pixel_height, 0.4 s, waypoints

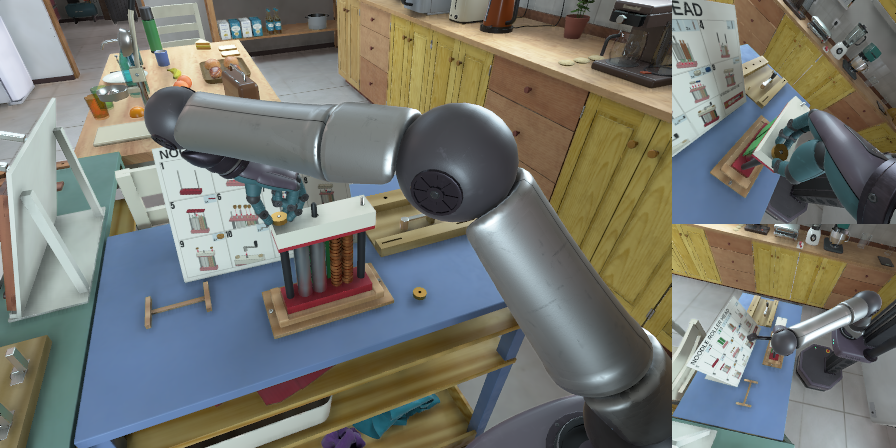R -109 400 545, 1 100 1, 88 -2 47, 20, tips 15 29 124, 24 63 125, 7 64 125, -10 43 56, -22 42 51. Base. Camera 645, -2 61 79, 100 3 0

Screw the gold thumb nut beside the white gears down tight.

R279214244498439500508t500495500i500504500m500504500r500500500l501500500 B500500500
